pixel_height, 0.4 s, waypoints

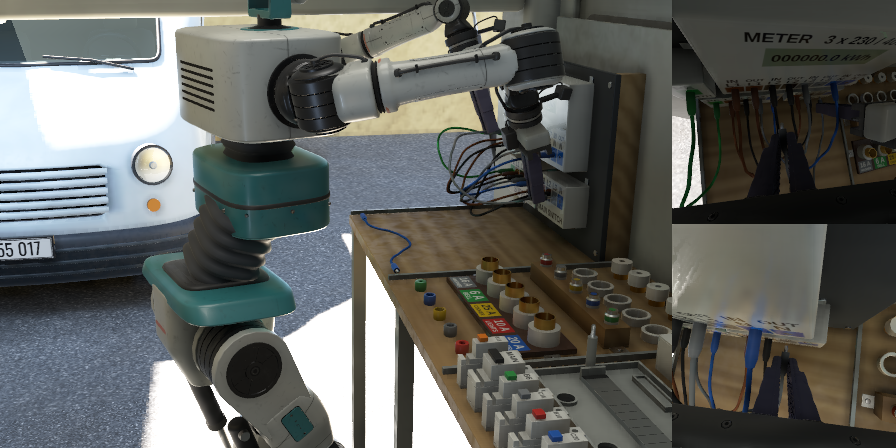R 394 425 1586, 25 93 27, 14 24 -96, 10. L 320 314 1715, 31 92 -24, 14 -29 -95, 10. Base. Camera 540, 0 29 96, 100 1 0

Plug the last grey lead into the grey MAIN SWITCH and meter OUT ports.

R540194114500500500490 L489126226500499501490 B500500500
